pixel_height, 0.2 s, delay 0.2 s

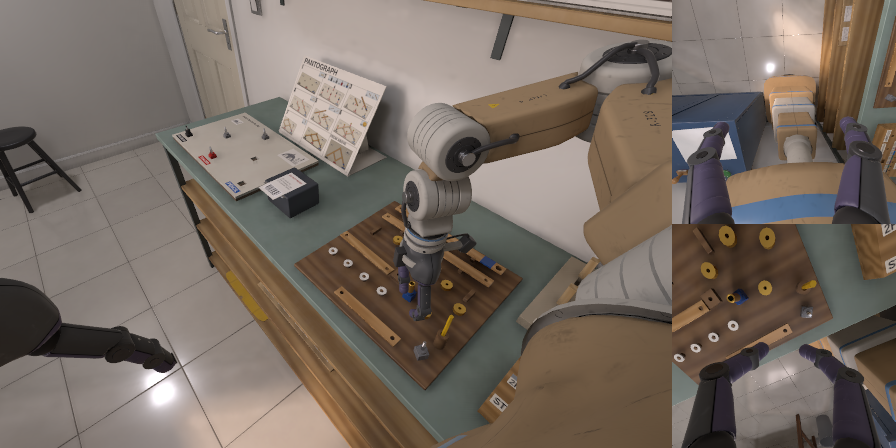R 130 494 345, 0 100 0, 18 0 -98, 35, tips 0 -26 146, 0 26 146. L -209 281 86, 0 100 0, 76 0 64, 126, tips 0 75 146, 0 -74 147. Base. Head -40 42. Camera 633, 0 67 74, 100 0 0

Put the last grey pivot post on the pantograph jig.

R408298139500500500501t500500500i500501500 L061420352500500500500 B486500500 E500500
